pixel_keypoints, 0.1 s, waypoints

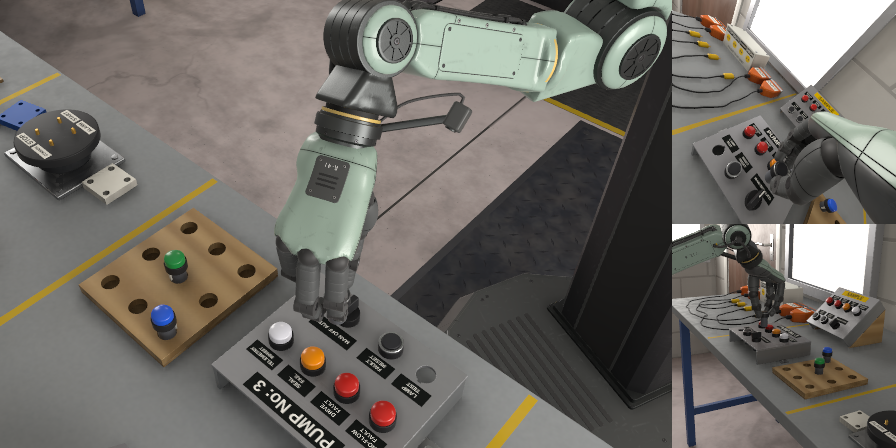R 2 70 754, -1 69 72, -39 66 -64, 22, tips 20 36 149, 31 77 150, 8 77 150, -13 50 72. Camera 723, 0 -70 -72

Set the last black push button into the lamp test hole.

R572519472568621469561653480t501507499i499497499m500497499r500500500
